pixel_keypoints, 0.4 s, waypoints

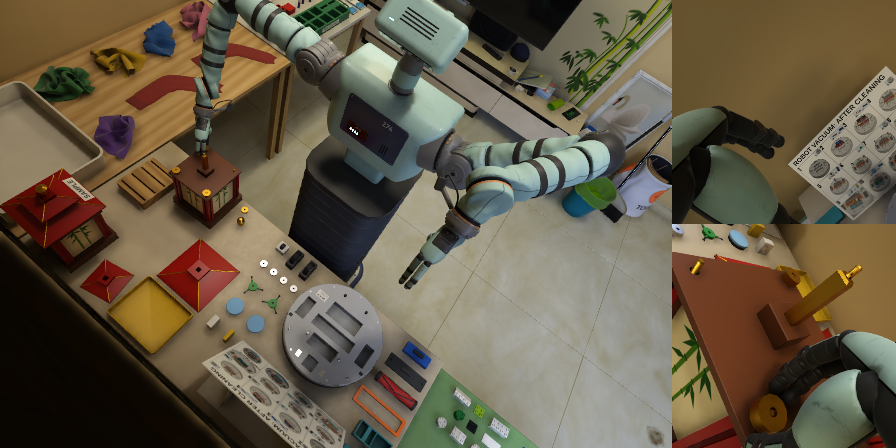R -452 -262 1361, -22 49 84, -14 84 -52, 33, tips 13 16 104, 20 62 105, 5 62 105. L 163 82 797, -22 49 84, 59 -62 52, 81, tips 13 10 103, 18 -89 104, 3 -90 105. Base. Camera 1320, 22 -48 -85

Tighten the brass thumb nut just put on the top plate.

R366349500367377498371395503t500500500i500500500m500500500 L606518500 B500500500
